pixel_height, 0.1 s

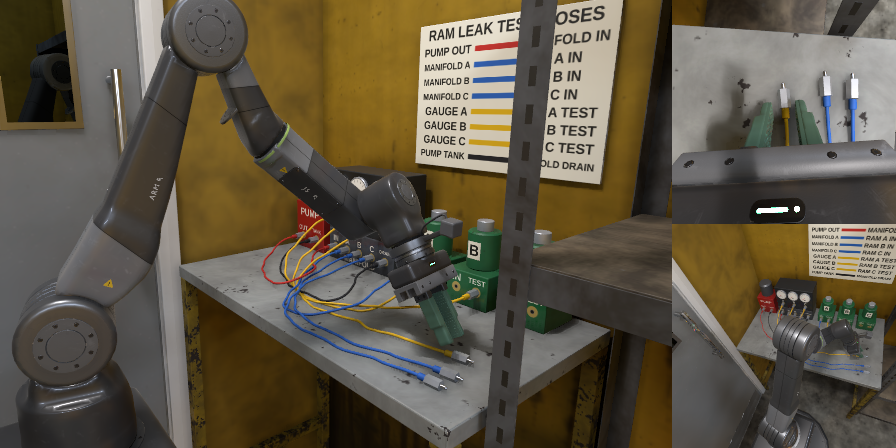R 175 335 700, 40 85 -35, -66 0 -75, 25. Base. Camera 376, 0 23 97, 100 0 0

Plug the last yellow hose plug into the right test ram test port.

R454344024500499500500 B500500500
